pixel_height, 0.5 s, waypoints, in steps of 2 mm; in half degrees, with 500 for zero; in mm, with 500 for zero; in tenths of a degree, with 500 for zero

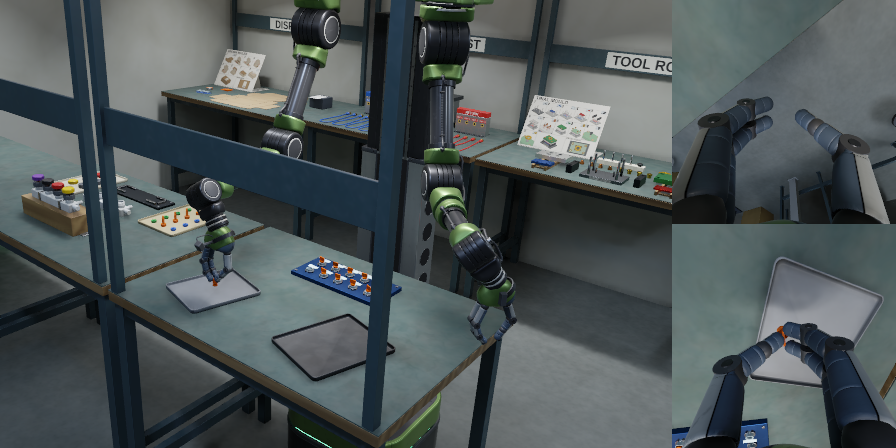R -302 822 1633, -13 99 2, -84 -12 52, 0, tips 0 -8 145, 12 8 147, -12 8 147. L 406 815 1359, 0 100 0, 98 0 20, 24, tips 0 21 145, 12 -20 147, -12 -20 146. Base. Camera 1727, 2 37 93, 100 -4 0

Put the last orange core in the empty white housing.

R240267454502369523500t500505498i500496498m500496498 L489334456500500500499t500499500i500499500m500500500 B500500500
